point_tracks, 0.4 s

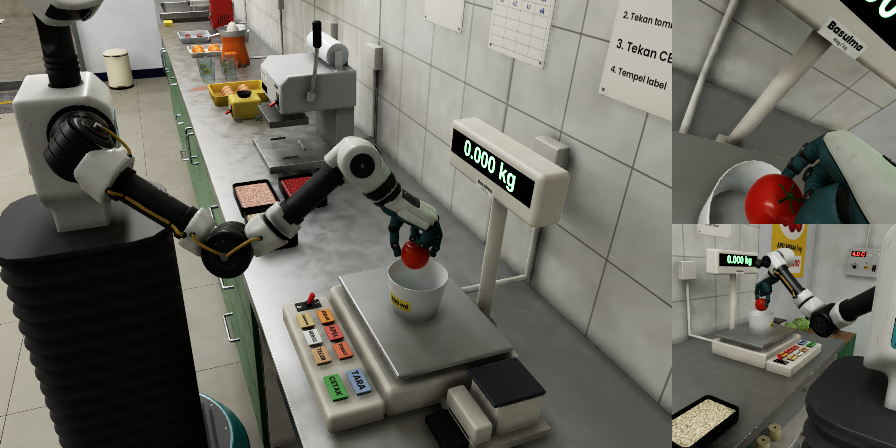R 156 52 1098, 5 87 49, 99 1 -10, 35, tips 15 12 124, 15 79 125, 7 45 63, -10 42 57, -22 42 52. Camera 819, 0 -87 -49
0: (416.5, 194.4, 1.039)
1: (400.8, 249.4, 1.101)
2: (429.1, 249.7, 1.095)
3: (0.015, 0.012, 0.124)
4: (0.015, 0.079, 0.125)
5: (0.007, 0.045, 0.063)
6: (-0.010, 0.042, 0.057)
7: (-0.022, 0.042, 0.052)

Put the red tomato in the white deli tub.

0: (421.5, 199.3, 1.038)
1: (409.8, 254.1, 1.099)
2: (430.4, 254.3, 1.094)
3: (0.015, 0.019, 0.124)
4: (0.015, 0.073, 0.125)
6: (-0.010, 0.042, 0.056)
7: (-0.021, 0.041, 0.052)
